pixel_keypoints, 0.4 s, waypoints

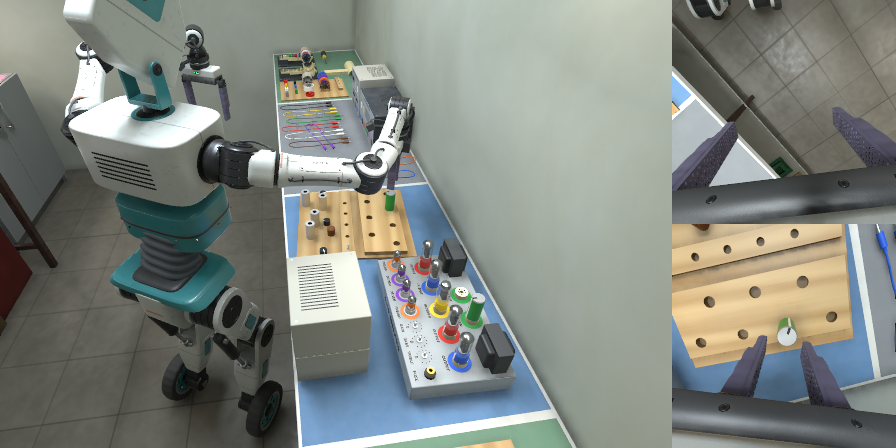R 189 -142 1367, 1 77 64, 31 -61 73, 46. L -448 -396 1466, 1 76 64, -93 -23 29, 128. Base. Camera 916, -1 -77 -64

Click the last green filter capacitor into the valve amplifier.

R555426549550477548554460546 L367284500 B500500500
